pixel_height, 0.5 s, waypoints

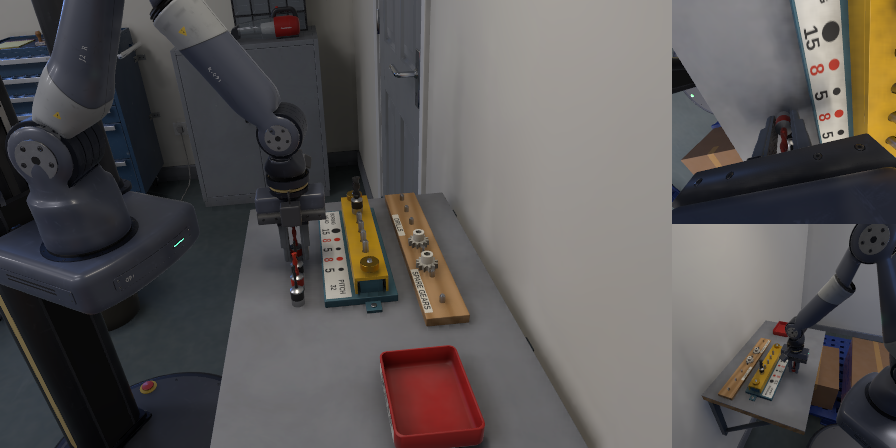R -100 475 730, -1 100 0, 100 1 7, 20. Base. Camera 502, -3 50 87, 100 7 0

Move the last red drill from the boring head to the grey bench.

R296257015500500500480 B500500500
